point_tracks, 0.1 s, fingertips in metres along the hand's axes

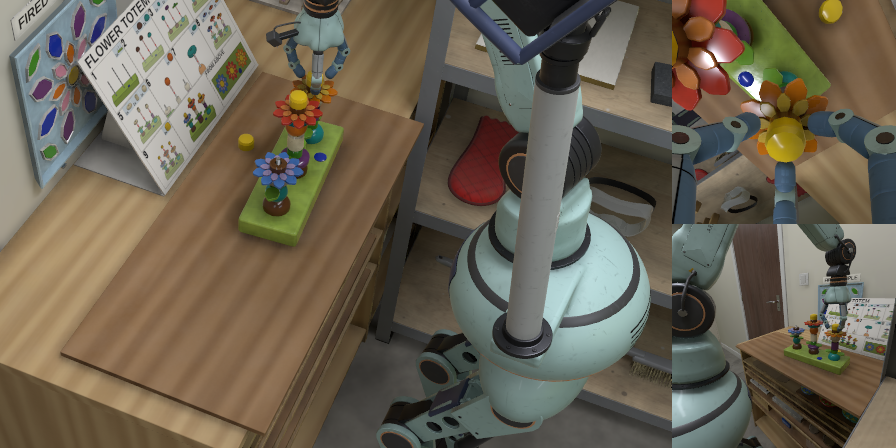R -37 -267 1823, -7 67 74, -1 -74 67, 43, tips 0 -29 146, 26 15 146, -25 16 146. Base. Camera 1378, 8 -67 -74
0: (318.5, 21.7, 1.735)
1: (314.5, 87.2, 1.802)
2: (314.8, 64.8, 1.845)
3 thumb: (0.000, -0.029, 0.146)
4 index: (0.026, 0.015, 0.146)
5 middle: (-0.025, 0.016, 0.146)
base: (0.000, 0.000, 0.000)

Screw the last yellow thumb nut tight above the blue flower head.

0: (318.6, 16.8, 1.727)
1: (314.6, 82.9, 1.795)
2: (314.9, 60.3, 1.837)
3 thumb: (0.000, -0.030, 0.146)
5 middle: (-0.026, 0.016, 0.146)
